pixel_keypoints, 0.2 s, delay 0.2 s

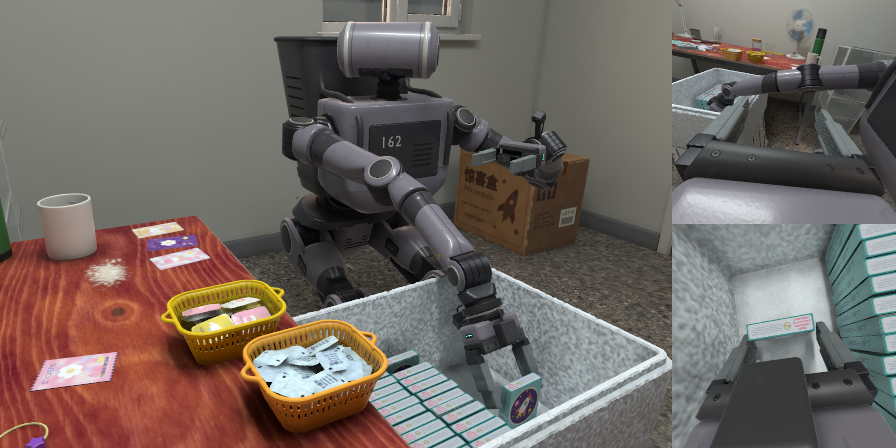R 293 277 864, 30 93 -20, -86 17 -49, 87. L 358 -137 1173, -81 26 -53, -59 -24 77, 94. Camera 1051, 1 -94 -33

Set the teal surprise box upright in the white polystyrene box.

R649639498697728500650761496 L689393500
